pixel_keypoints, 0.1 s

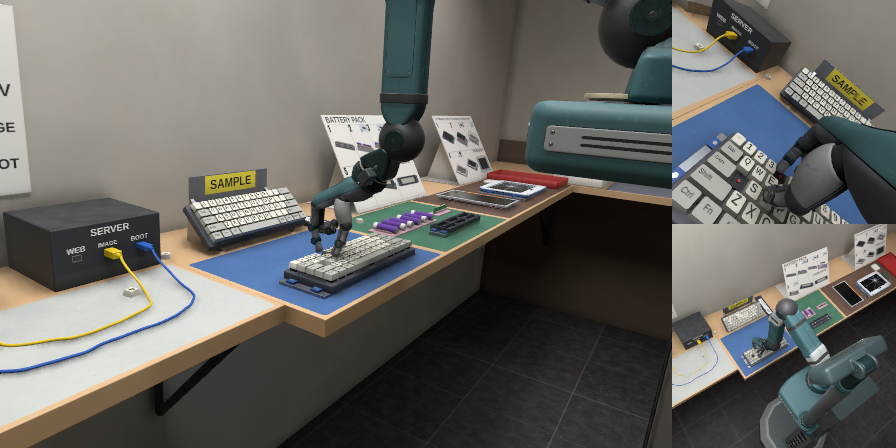R -16 42 896, -11 98 18, -82 -19 54, 11, tips 15 29 125, 15 64 125, 7 44 74. Camera 1138, 6 -97 -25

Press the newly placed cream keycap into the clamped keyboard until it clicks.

R497433499496533501485528497t500500500i500500500m499500501
